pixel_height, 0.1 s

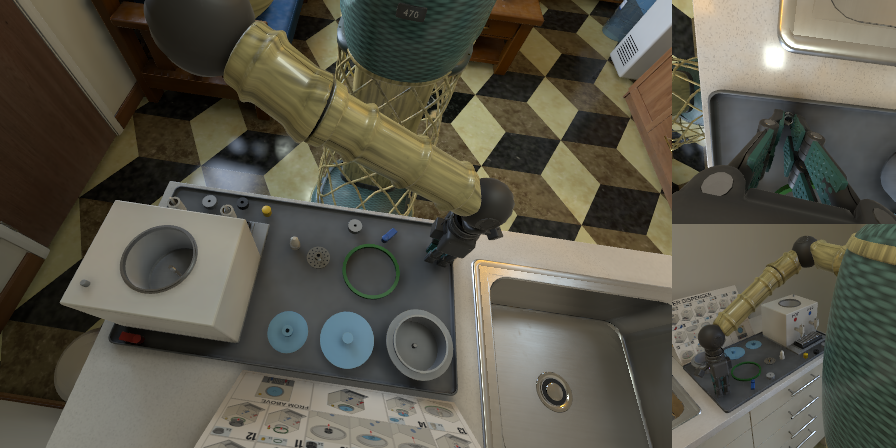R 278 677 281, 0 100 0, -31 0 -95, 12. Base. Camera 708, 5 88 46, 100 -6 0

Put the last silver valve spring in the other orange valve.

R437251048500500500488 B500500500
